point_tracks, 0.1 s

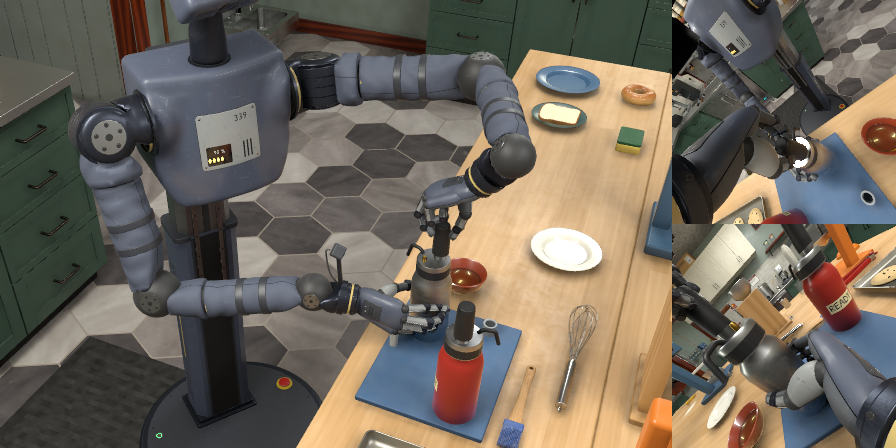R 177 142 1506, 85 -15 51, 51 51 -70, 72, tips 15 6 125, 20 96 127, 4 91 125, -12 90 122, -28 92 108. L 195 11 1416, -2 81 59, 89 28 -35, 22, tips 14 -28 124, 24 -65 125, 5 -65 125, -10 -43 56, -22 -42 51. Base. Camera 1106, 1 -81 -59
0: (375.4, 308.5, 1.445)
1: (412.6, 282.7, 1.538)
2: (440.5, 309.9, 1.474)
3: (0.015, 0.006, 0.125)
4: (0.020, 0.096, 0.127)
5: (0.004, 0.091, 0.125)
6: (-0.012, 0.090, 0.122)
7: (-0.028, 0.092, 0.108)
10: (449.2, 173.4, 1.345)
11: (452.8, 232.4, 1.409)
12: (431.3, 225.9, 1.423)
13: (0.014, -0.028, 0.124)
14: (0.024, -0.065, 0.125)
15: (0.005, -0.065, 0.125)
16: (-0.010, -0.043, 0.056)
17: (-0.022, -0.042, 0.051)
base: (0.000, 0.000, 0.000)

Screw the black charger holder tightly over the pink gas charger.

0: (375.4, 308.2, 1.445)
1: (414.7, 284.6, 1.533)
2: (438.1, 307.3, 1.480)
3: (0.018, 0.042, 0.119)
4: (0.020, 0.086, 0.128)
5: (0.005, 0.078, 0.123)
6: (-0.012, 0.087, 0.122)
7: (-0.028, 0.093, 0.108)
10: (449.1, 173.3, 1.347)
11: (447.8, 232.3, 1.410)
12: (437.5, 225.3, 1.427)
13: (0.015, -0.046, 0.119)
14: (0.023, -0.055, 0.122)
15: (0.006, -0.057, 0.122)
16: (-0.011, -0.043, 0.055)
17: (-0.021, -0.041, 0.052)
